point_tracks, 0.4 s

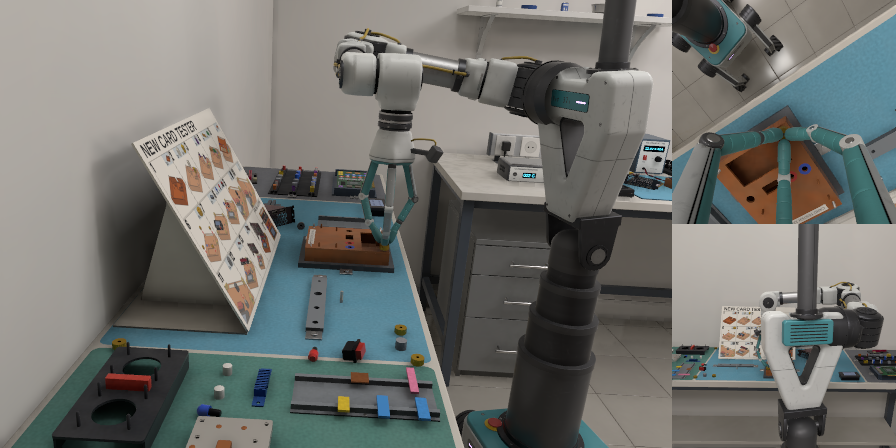R 91 25 1033, -6 95 31, -90 9 -44, 3, tips 0 -8 200, 7 4 200, -7 4 200. Base. Camera 398, 6 -95 -31
0: (389.5, 173.9, 0.996)
1: (389.3, 236.0, 1.038)
2: (378.5, 237.2, 1.028)
3: (0.000, -0.008, 0.200)
4: (0.007, 0.004, 0.200)
5: (-0.007, 0.004, 0.200)
base: (0.000, 0.000, 0.000)

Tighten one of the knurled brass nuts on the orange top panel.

0: (389.5, 173.9, 0.996)
1: (385.4, 234.8, 1.044)
2: (382.6, 238.6, 1.022)
3: (0.000, -0.009, 0.200)
5: (-0.007, 0.005, 0.200)
